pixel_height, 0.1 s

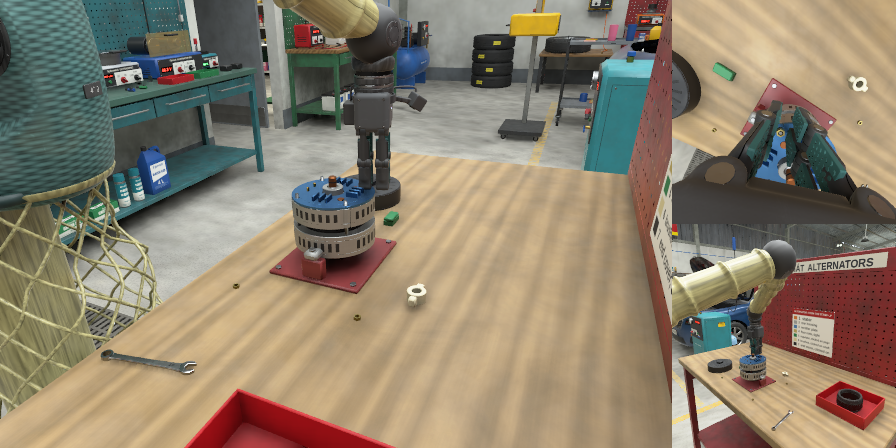R 56 274 774, 0 100 -1, -18 0 -98, 17. Camera 424, -2 42 91, 100 4 0

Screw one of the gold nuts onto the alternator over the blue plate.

R373175150500446500500
